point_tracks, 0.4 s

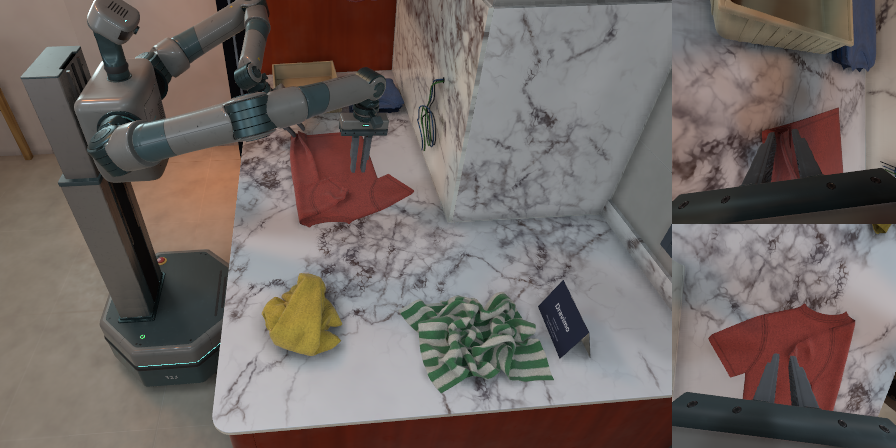R 64 -166 1465, -8 76 65, -98 4 -17, 18. L -136 -332 1770, 57 55 61, 81 -51 -29, 30. Base. Camera 959, -1 -75 -66
0: (361.8, 130.1, 1.387)
1: (363.3, 166.0, 1.468)
2: (350.7, 166.3, 1.462)
10: (274.6, 105.4, 1.697)
11: (301.9, 125.1, 1.763)
12: (290.9, 133.0, 1.777)
base: (0.000, 0.000, 0.000)

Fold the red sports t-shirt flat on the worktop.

0: (361.7, 130.1, 1.387)
1: (363.3, 166.0, 1.468)
2: (350.6, 166.2, 1.461)
10: (276.7, 105.6, 1.699)
11: (303.9, 125.2, 1.765)
12: (292.9, 133.2, 1.779)
